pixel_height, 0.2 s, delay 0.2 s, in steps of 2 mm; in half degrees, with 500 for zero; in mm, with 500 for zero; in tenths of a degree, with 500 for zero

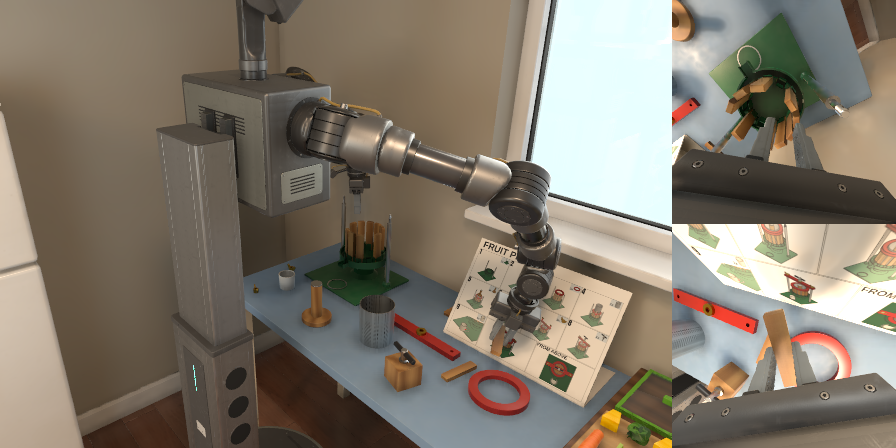R 426 790 1109, -21 95 23, 91 28 -31, 23. L 81 663 1675, 5 100 -4, 8 3 100, 27. Base. Camera 1667, 0 40 92, 100 -1 0

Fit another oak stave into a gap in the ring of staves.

R469301461527467505477 L351197532495584481500 B500500500
